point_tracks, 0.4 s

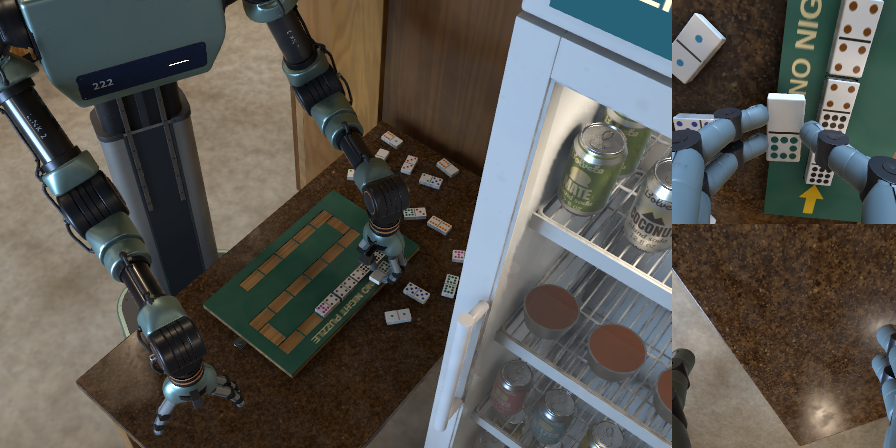R -244 333 1384, 0 62 78, 91 -33 26, 126, tips 0 -75 146, 12 74 147, -12 74 147. L 96 97 1646, 1 63 78, -80 -46 38, 21, tips 0 20 145, 12 -18 146, -12 -18 147. Base. Camera 1398, 0 -63 -78
0: (188.0, 378.9, 1.291)
1: (158.2, 426.8, 1.365)
2: (236.6, 394.7, 1.404)
3: (0.000, -0.075, 0.146)
4: (0.012, 0.074, 0.147)
5: (-0.012, 0.074, 0.147)
10: (382.8, 233.6, 1.552)
11: (372.4, 264.0, 1.653)
12: (388.5, 273.4, 1.638)
13: (0.000, 0.020, 0.145)
14: (0.012, -0.018, 0.146)
15: (-0.012, -0.018, 0.147)
base: (0.000, 0.000, 0.000)

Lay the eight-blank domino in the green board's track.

0: (188.0, 379.0, 1.291)
1: (158.2, 427.0, 1.365)
2: (236.7, 394.9, 1.404)
10: (347.4, 208.9, 1.586)
11: (341.8, 241.6, 1.685)
12: (351.5, 247.9, 1.674)
13: (0.000, 0.009, 0.141)
14: (0.012, -0.010, 0.144)
15: (-0.012, -0.009, 0.144)
